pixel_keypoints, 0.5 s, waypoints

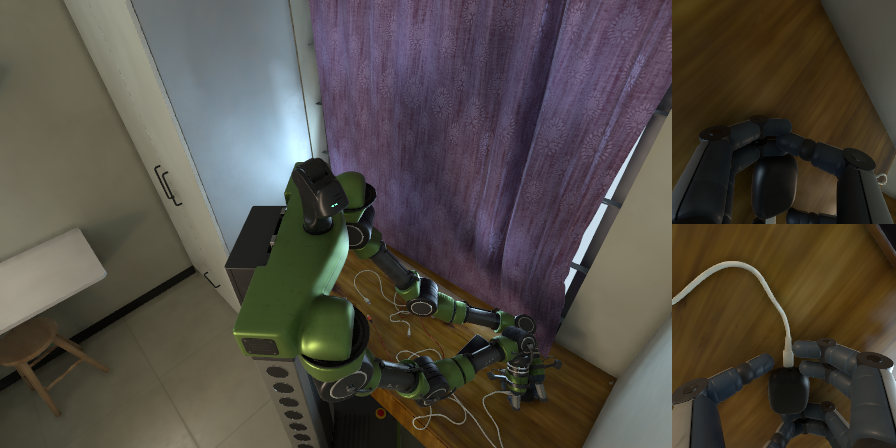R 574 567 1226, 10 72 68, 9 -69 72, 21, tips 0 -18 129, 12 16 130, -12 22 131. L 672 573 1204, 30 94 18, -21 25 -95, 0, tips 0 2 124, 12 -1 128, -12 -1 128. Base. Camera 1279, -9 -76 -64

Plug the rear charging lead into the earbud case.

R677727501669758504667743498t500499500i500501501m500496500 L695711500703762500701755500t500505504i500497503m500496503 B500499500
